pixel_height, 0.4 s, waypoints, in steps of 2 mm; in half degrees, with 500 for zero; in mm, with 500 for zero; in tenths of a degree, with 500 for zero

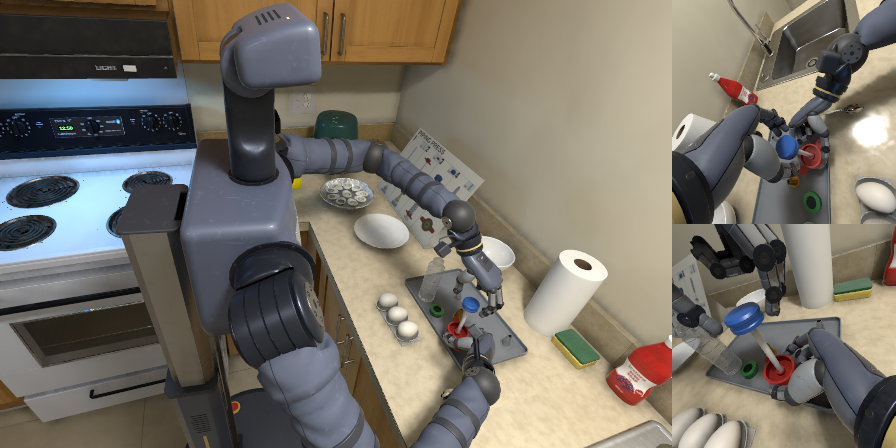R 386 759 565, -29 56 78, 94 0 35, 31, tips 15 15 124, 15 77 125, 6 45 63, -10 43 56, -22 42 51. L 383 645 567, -1 100 0, -76 0 65, 50, tips 15 -14 124, 23 -79 125, 6 -79 125, -10 -41 65, -22 -39 58. Base. Camera 1719, 5 61 79, 100 -9 0

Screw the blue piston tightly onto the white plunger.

R458332479500500500485t499521496i502479496r500500500l501499501 L471302538500413500501t500500500i500500500m500500500r500500500l501500502 B500500500
